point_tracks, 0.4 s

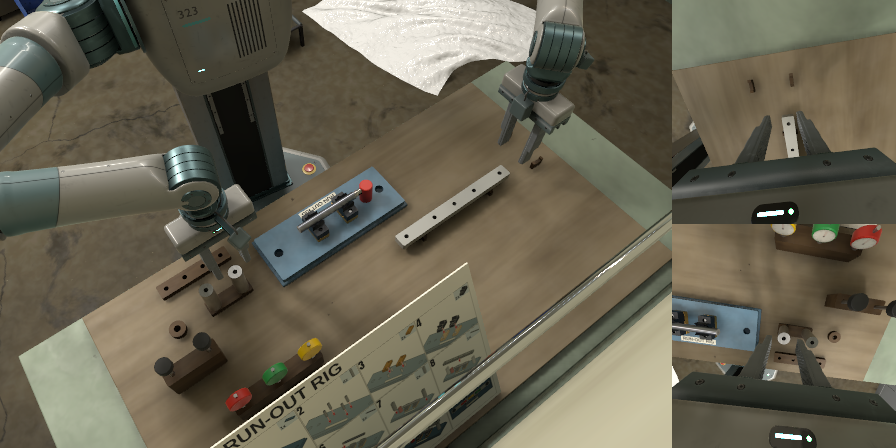R -185 68 946, 4 50 86, -81 52 -27, 45. L 361 -154 1089, 3 50 87, 58 70 -42, 48. Base. Camera 977, -4 -50 -87
0: (213.8, 227.9, 0.842)
1: (245.4, 251.7, 0.955)
2: (213.5, 271.8, 0.937)
10: (531.0, 105.7, 0.986)
11: (526.0, 157.4, 1.075)
12: (501.9, 136.1, 1.104)
base: (0.000, 0.000, 0.000)

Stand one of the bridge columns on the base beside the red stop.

0: (213.7, 227.9, 0.842)
1: (245.3, 251.7, 0.955)
2: (213.4, 271.8, 0.937)
10: (531.4, 107.5, 0.992)
11: (526.9, 158.8, 1.081)
12: (502.9, 137.6, 1.110)
